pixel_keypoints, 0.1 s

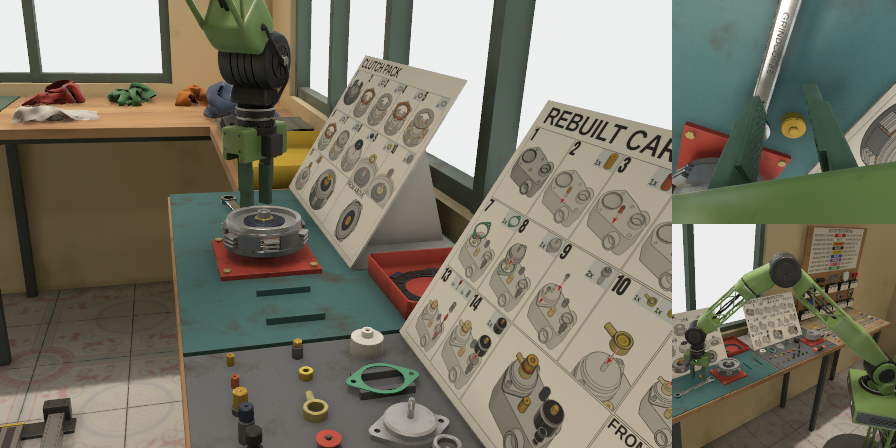R -135 -30 1040, -3 94 33, 55 -26 79, 37. Base. Camera 1154, 4 -94 -33

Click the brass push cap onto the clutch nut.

R428370489423482486435467493 B500500500
